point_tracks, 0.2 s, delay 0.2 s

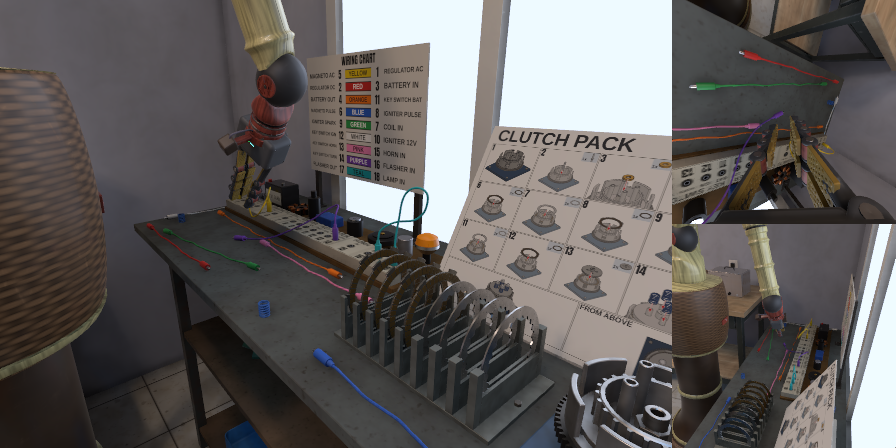R -188 -61 849, -37 61 70, -69 -69 24, 20. Camera 330, -3 -95 -31
0: (257.8, 151.4, 0.765)
1: (250.5, 200.3, 0.845)
2: (238.1, 187.3, 0.854)

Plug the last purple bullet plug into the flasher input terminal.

0: (248.4, 139.4, 0.816)
1: (247.8, 193.2, 0.880)
2: (228.6, 189.8, 0.869)
